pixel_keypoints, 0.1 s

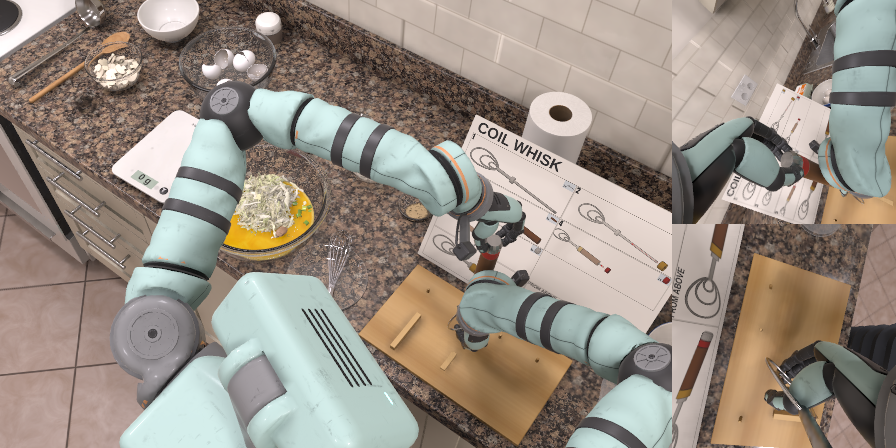R 218 163 1261, -22 -22 95, 20 94 27, 24, tips 15 25 104, 18 64 107, 5 59 108. L 223 25 1035, 0 56 83, -94 29 -20, 19, tips 16 -24 104, 17 -56 105, 3 -55 105. Base. Camera 1197, -2 -58 -81

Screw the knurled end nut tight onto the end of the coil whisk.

R653677500623627501625649498t500503500i500496500m500495499 L671448500647523504663525496t497487496i500510497m501504498
